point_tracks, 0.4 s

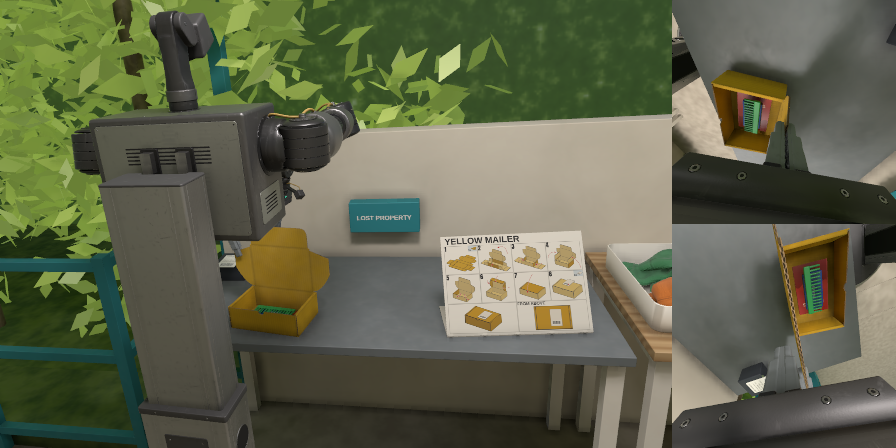R -196 6 1711, -9 92 38, -35 33 -88, 0. L -334 99 1776, 38 91 17, 35 -32 88, 2. Base. Camera 1624, -8 -94 -33
0: (278.0, 190.6, 1.666)
1: (277.5, 223.7, 1.720)
2: (274.8, 225.7, 1.702)
10: (223.6, 220.1, 1.755)
11: (239.8, 250.5, 1.785)
12: (236.6, 252.8, 1.766)
base: (0.000, 0.000, 0.000)

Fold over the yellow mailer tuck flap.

0: (273.1, 193.4, 1.643)
1: (273.5, 226.2, 1.701)
2: (270.8, 228.5, 1.684)
10: (223.5, 220.0, 1.755)
11: (239.7, 250.4, 1.785)
12: (236.7, 252.6, 1.767)
